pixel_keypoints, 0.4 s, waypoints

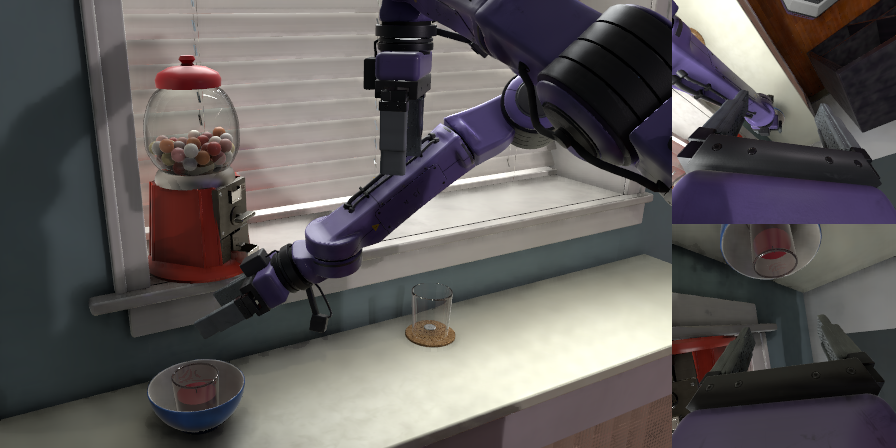R -178 130 956, -84 47 25, -10 32 -94, 88. L 80 -84 782, 0 95 32, -29 31 -91, 94. Camera 1273, 0 -95 -32

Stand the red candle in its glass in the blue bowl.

done
